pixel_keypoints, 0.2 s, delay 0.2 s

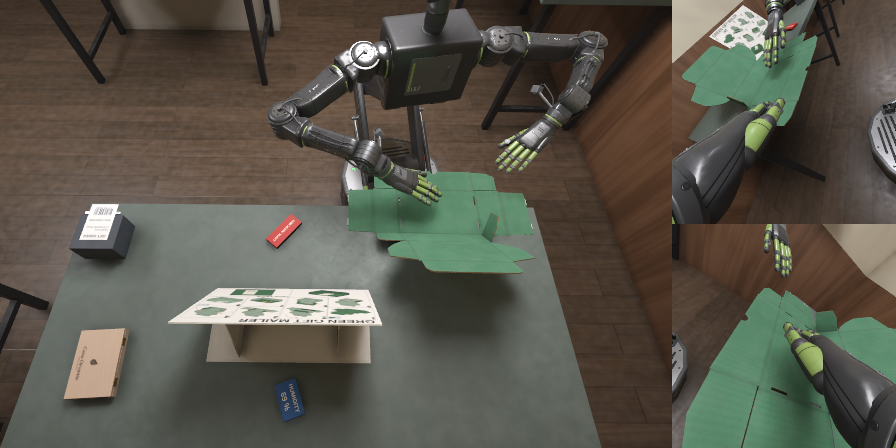R 214 -99 1133, 12 47 87, 98 9 -19, 29, tips 55 103 75, 26 141 101, 4 153 101, -18 144 97, -40 123 85. L 588 -224 1187, -9 51 86, 78 -50 38, 30, tips 56 -104 75, 27 -143 97, 5 -154 102, -17 -144 98, -40 -123 85. Base. Camera 1763, 1 -46 -89

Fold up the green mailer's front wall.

R575452470561471479576473485t500500500i500503496m500501500r500500500l500500500 L700358537682394533669397531i500500500m500501501l499499500 B500500500
